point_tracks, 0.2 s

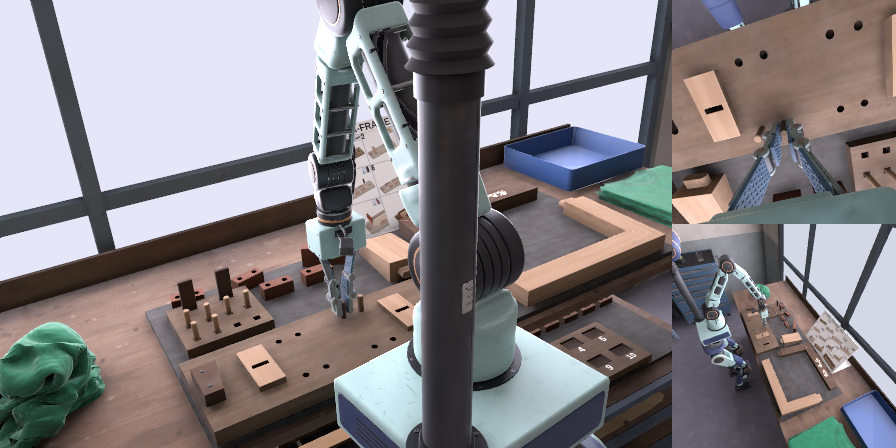R 12 154 1202, 8 90 44, -87 27 -40, 11. Base. Camera 731, -7 -90 -43
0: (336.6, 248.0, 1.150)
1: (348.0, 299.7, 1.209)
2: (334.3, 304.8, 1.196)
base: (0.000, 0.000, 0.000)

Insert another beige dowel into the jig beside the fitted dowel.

0: (336.7, 249.4, 1.151)
1: (345.8, 301.8, 1.208)
2: (336.9, 305.1, 1.200)
